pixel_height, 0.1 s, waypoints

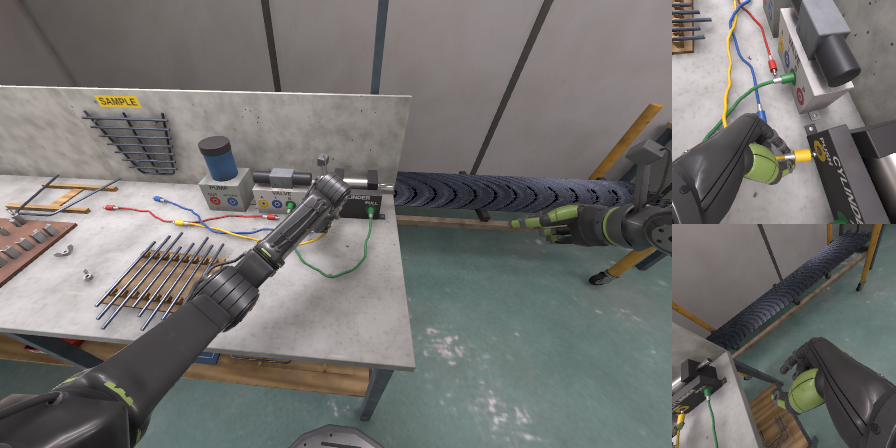R 380 347 374, -65 60 46, 73 34 59, 14, tips 15 26 124, 15 67 126, 7 43 74, -10 40 66, -21 39 59. L -12 501 559, 46 73 51, 87 -49 -7, 1, tips 15 -35 125, 16 -57 126, 7 -45 65, -10 -43 58, -21 -41 53. Base. Camera 553, 0 69 73, 100 0 0

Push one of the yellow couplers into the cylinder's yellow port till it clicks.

R518221206500500500499t500499500i500500500m500500500r500500500l500500498 L330216051500500500499t501492498i501508498m500500499r500500500l499499499 B500499500
